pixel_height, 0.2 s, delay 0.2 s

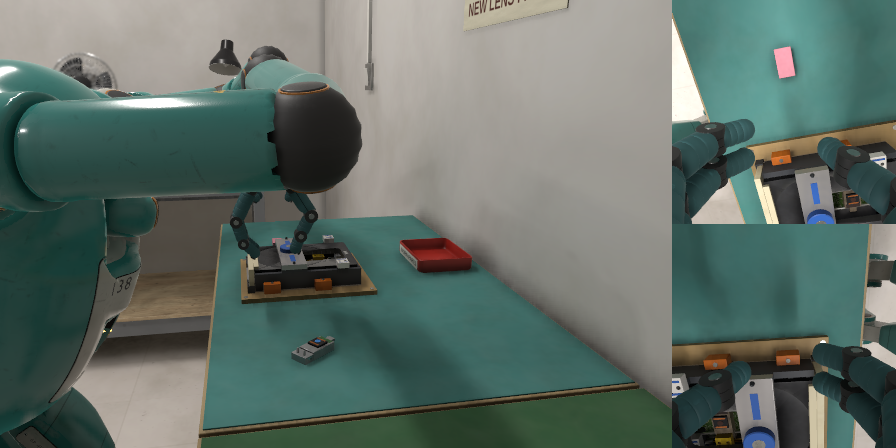R -92 232 754, 0 100 0, -99 0 -16, 43, tips 0 -32 144, 12 28 145, -12 28 145. L -123 206 1001, 0 100 1, 100 1 -7, 44, tips 0 33 144, 12 -29 145, -12 -29 145. Base. Camera 324, 0 26 97, 100 0 0

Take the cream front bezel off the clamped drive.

R273257072500498500512t500495502i500507501m500507501 L266212090500473500511t500504502i500493502m500493502 B500500500
